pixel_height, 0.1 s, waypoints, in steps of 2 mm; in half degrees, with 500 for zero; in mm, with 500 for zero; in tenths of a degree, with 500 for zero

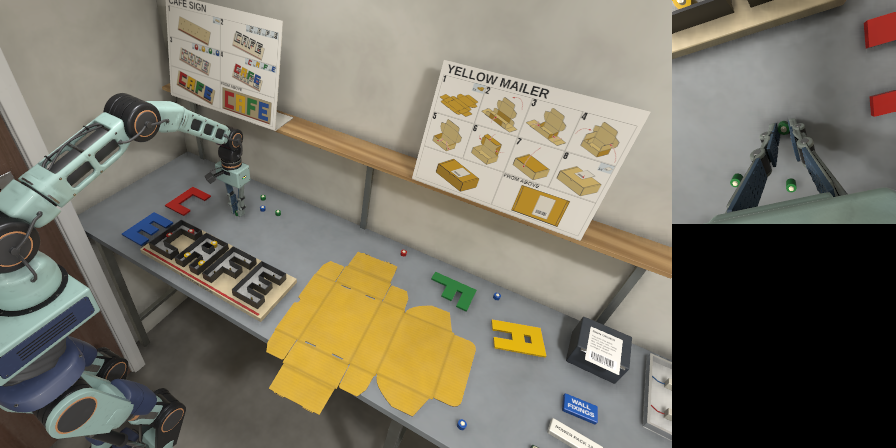R -292 956 1143, 0 100 -1, -85 0 52, 18. Base. Camera 1760, 3 66 75, 100 -5 0

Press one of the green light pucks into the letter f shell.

R237208402502500499491 B500500500
